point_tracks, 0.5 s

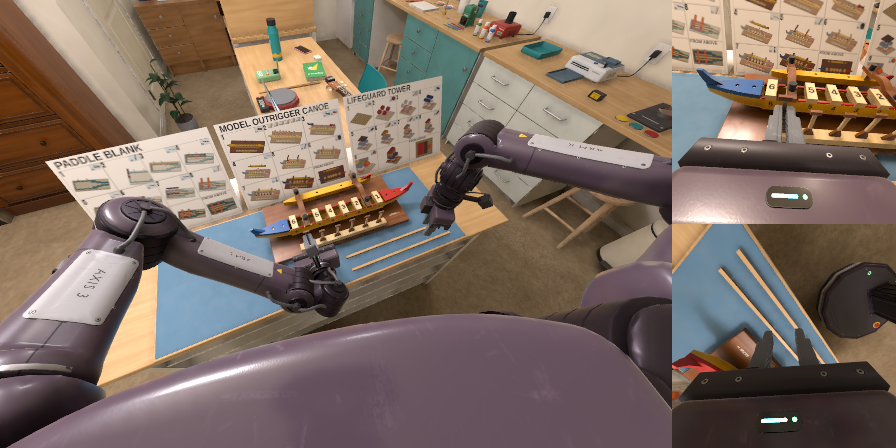R 268 7 658, 0 54 84, -17 83 -54, 30. L -81 44 651, -33 -55 77, 94 -29 19, 5. Base. Camera 684, 0 -54 -84
0: (442.9, 199.7, 0.558)
1: (425.9, 218.6, 0.672)
2: (426.7, 232.7, 0.645)
10: (318.4, 267.4, 0.559)
11: (311.3, 237.0, 0.654)
12: (303.2, 239.6, 0.649)
base: (0.000, 0.000, 0.000)

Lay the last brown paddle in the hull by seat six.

0: (443.0, 199.7, 0.558)
1: (425.9, 218.6, 0.672)
2: (426.8, 232.7, 0.645)
10: (317.9, 267.2, 0.561)
11: (310.2, 237.1, 0.655)
12: (303.6, 239.2, 0.651)
